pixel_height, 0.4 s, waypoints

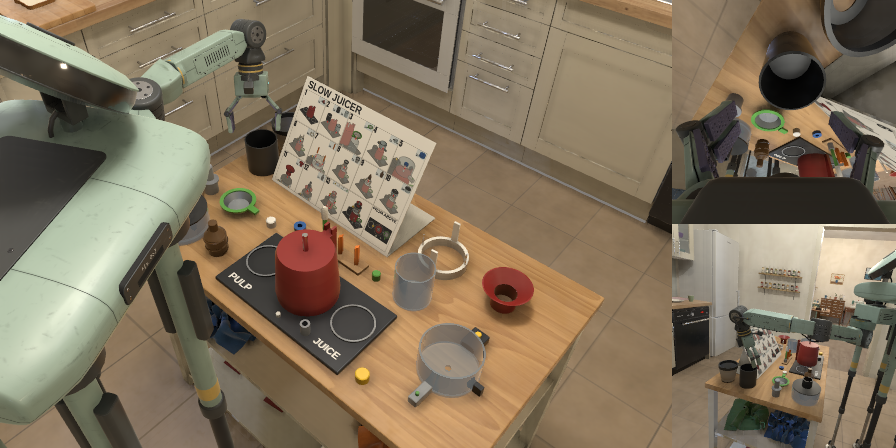R -222 957 1355, 1 95 -33, 100 0 3, 110. Base. Camera 1100, 0 70 72, 100 1 0

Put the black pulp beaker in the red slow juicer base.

R259131120498498500500 B500500500
